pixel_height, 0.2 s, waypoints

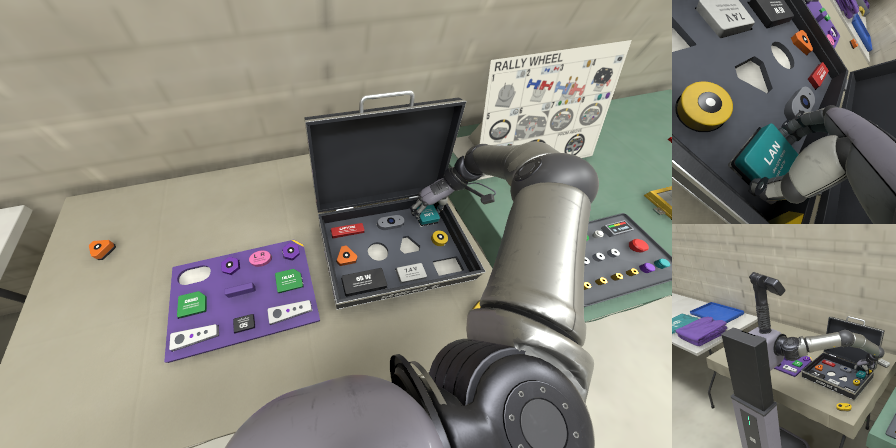R 266 617 434, 7 100 1, -98 7 -21, 49, tips 13 7 105, 20 69 105, 6 68 105, -8 36 47. Base. Head -14 57. Camera 663, 0 84 54, 100 0 0

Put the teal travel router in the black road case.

R425214038500500500485t501518498i499491499m500491498r500500500 B500499500
